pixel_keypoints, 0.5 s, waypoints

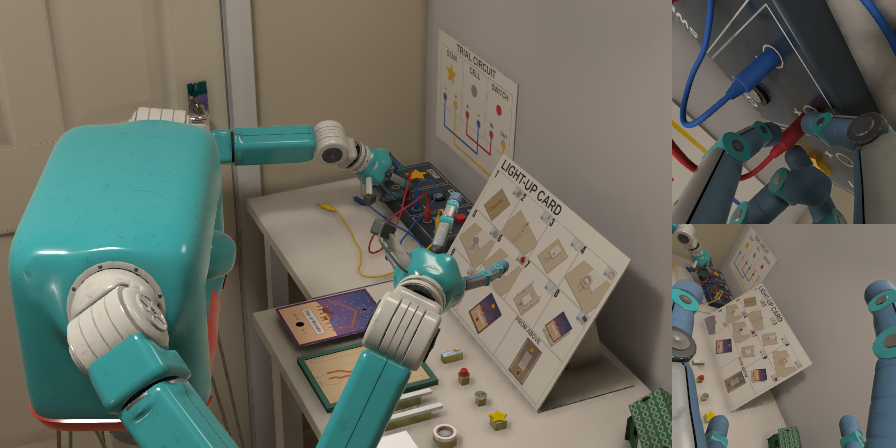R 136 36 1400, 30 -38 88, 94 24 -22, 126, tips 0 -73 123, 72 0 123, 0 72 123, -72 0 123. L 144 -85 2352, 73 36 58, -47 88 6, 0, tips 0 25 123, 11 0 126, 0 17 79, -10 0 124. Base. Camera 1159, -2 -87 -50

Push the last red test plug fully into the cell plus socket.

R585604500 L526404500565444500569431500t500500501i500500500m500500501r496500501
